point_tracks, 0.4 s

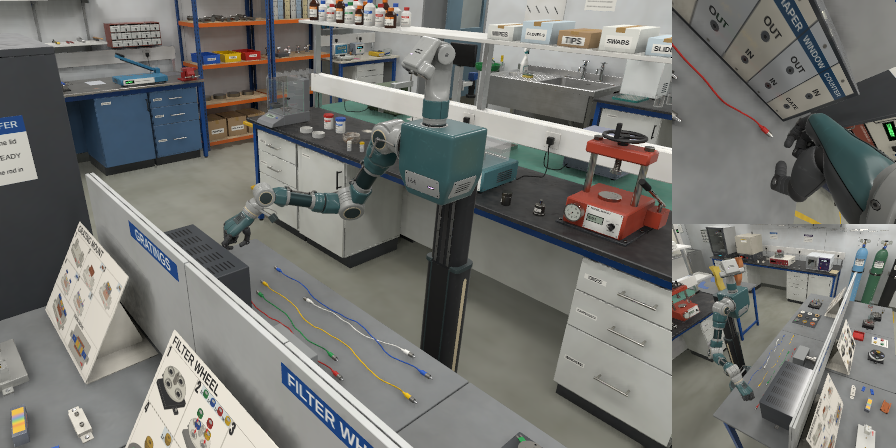R -355 86 1848, -16 79 59, -80 25 -55, 12, tips 17 28 107, 18 66 108, 6 43 74, -10 40 66, -21 39 60. Base. Camera 946, 1 -91 -42
0: (236.7, 220.5, 1.776)
1: (239.0, 246.0, 1.856)
2: (230.9, 248.5, 1.839)
3: (0.017, 0.028, 0.107)
4: (0.018, 0.066, 0.108)
5: (0.006, 0.043, 0.074)
6: (-0.010, 0.040, 0.066)
7: (-0.021, 0.039, 0.060)
base: (0.000, 0.000, 0.000)

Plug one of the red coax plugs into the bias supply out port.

0: (235.1, 221.7, 1.774)
1: (237.6, 247.1, 1.855)
2: (229.5, 249.6, 1.837)
4: (0.017, 0.066, 0.107)
6: (-0.010, 0.041, 0.066)
7: (-0.021, 0.040, 0.059)
base: (0.030, -0.003, 0.020)
